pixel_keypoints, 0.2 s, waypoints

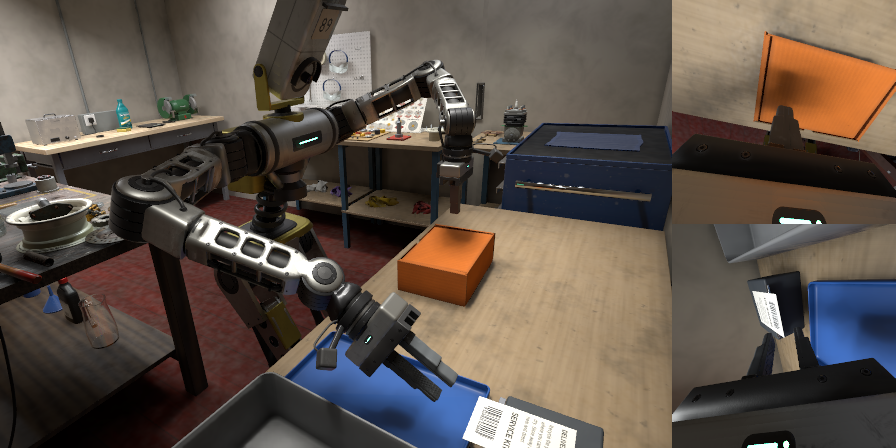R 137 211 549, 77 60 -23, -41 73 54, 28. L 293 -39 1014, 6 93 37, -54 34 -77, 0. Base. Camera 508, -6 -93 -37

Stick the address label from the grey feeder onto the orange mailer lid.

R538659481621736471602764476 L619404500 B500500500
